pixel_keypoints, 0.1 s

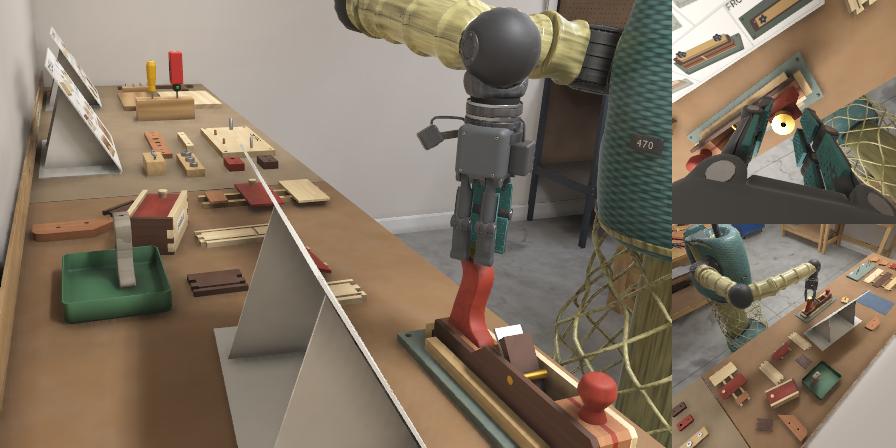R 176 22 827, -3 94 34, 50 -28 82, 38. Base. Camera 1324, 3 -94 -34

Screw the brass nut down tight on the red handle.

R652383500643539496638512504 B500500500
